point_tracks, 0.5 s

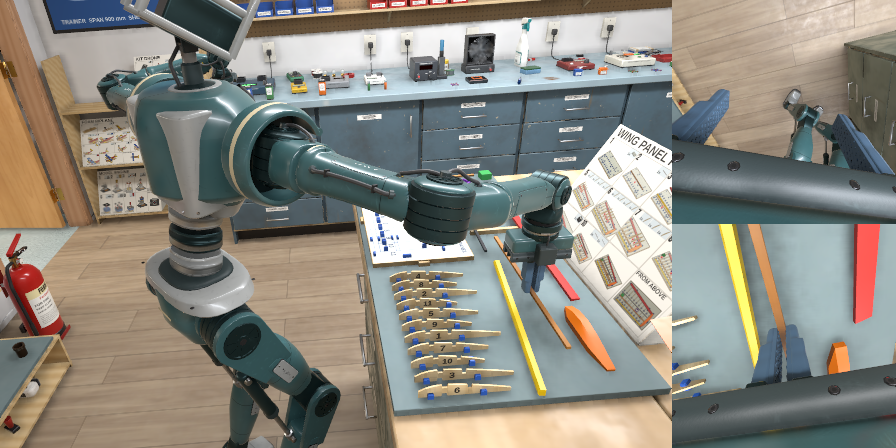R 384 120 928, 6 87 49, 100 -8 1, 7. L -337 -313 1495, 6 87 50, 91 16 -38, 110. Base. Camera 637, -6 -87 -49
0: (538.7, 231.9, 0.869)
1: (522.8, 284.6, 0.928)
2: (536.3, 283.6, 0.928)
10: (222.4, 86.4, 1.435)
11: (246.2, 126.2, 1.471)
12: (212.3, 123.0, 1.519)
base: (0.000, 0.000, 0.000)

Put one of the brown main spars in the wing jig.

0: (499.7, 198.2, 0.919)
1: (488.3, 250.3, 0.978)
2: (498.0, 249.6, 0.978)
10: (222.4, 86.5, 1.435)
11: (246.2, 126.2, 1.471)
12: (212.3, 123.0, 1.519)
